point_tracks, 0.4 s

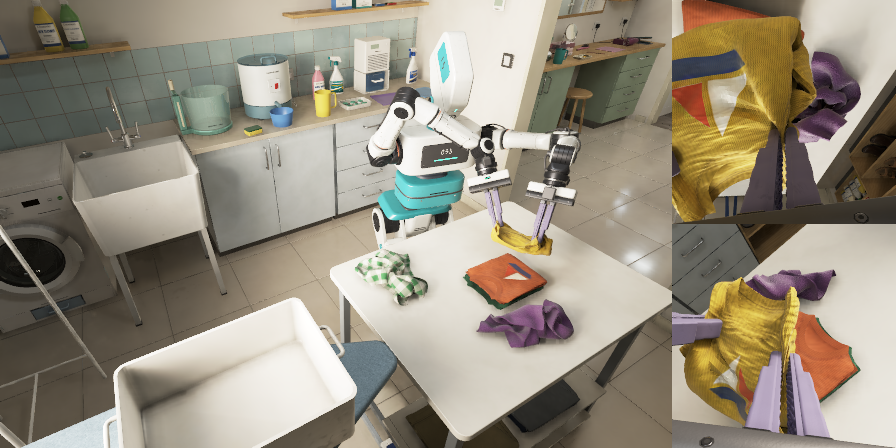R 529 -1 1275, 15 98 -14, -87 20 46, 7. L 622 44 1207, -22 96 15, 77 27 -58, 5. Base. Camera 952, -3 -82 -57
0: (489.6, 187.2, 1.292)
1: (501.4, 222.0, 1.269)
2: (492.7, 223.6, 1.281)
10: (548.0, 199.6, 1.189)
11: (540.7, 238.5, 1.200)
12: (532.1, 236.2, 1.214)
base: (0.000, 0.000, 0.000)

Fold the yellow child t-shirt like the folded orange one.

0: (496.1, 189.7, 1.304)
1: (502.7, 224.4, 1.271)
2: (495.0, 225.3, 1.285)
10: (545.8, 207.3, 1.172)
11: (534.6, 245.9, 1.181)
12: (528.3, 243.8, 1.196)
